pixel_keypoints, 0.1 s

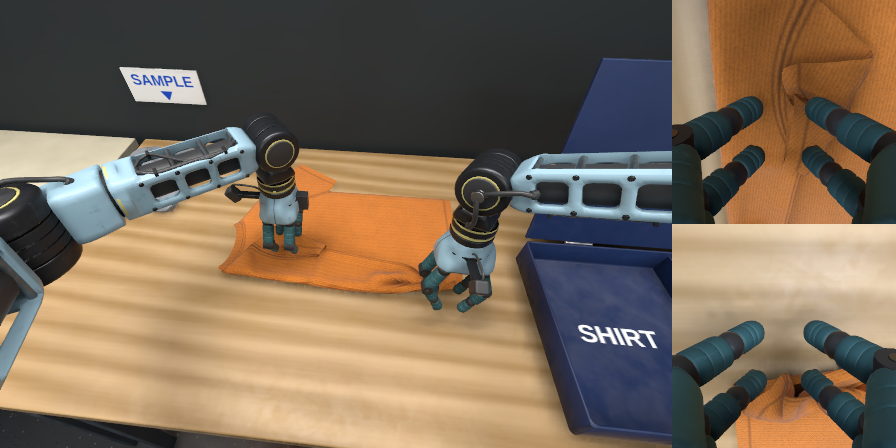R 187 119 549, -1 77 63, -100 -7 6, 23, tips 19 -20 131, 19 20 131, -19 19 131, -19 -20 131. L -96 28 640, 0 66 75, 10 -75 66, 25, tips 19 21 131, 19 -21 131, -19 -21 131, -19 20 131. Base. Head 6 49. Camera 1366, 0 -66 -75

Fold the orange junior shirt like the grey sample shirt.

R630528504625608503595604504t500500500i500500500m500500500r500500500 L442454503452508502448535502t500500500i500500500m500500500r500500500 B500500500 E500500
